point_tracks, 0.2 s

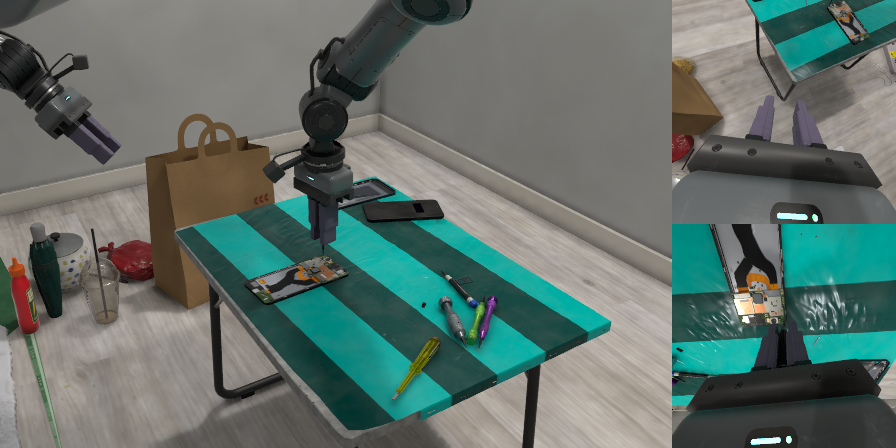R -21 15 1226, -1 88 47, -66 -36 66, 13. L -404 -130 1306, 69 66 29, -7 47 -88, 29. Base. Camera 637, 0 -88 -47
0: (322.2, 165.9, 1.169)
1: (328.9, 236.0, 1.215)
2: (315.9, 228.6, 1.237)
10: (52.3, 101.5, 1.271)
11: (101.9, 154.9, 1.285)
12: (111.5, 144.4, 1.328)
base: (0.000, 0.000, 0.000)

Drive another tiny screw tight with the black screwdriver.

0: (321.5, 169.5, 1.169)
1: (327.7, 242.3, 1.206)
2: (316.0, 229.3, 1.245)
10: (51.7, 101.7, 1.271)
11: (101.3, 155.1, 1.284)
12: (110.9, 144.6, 1.327)
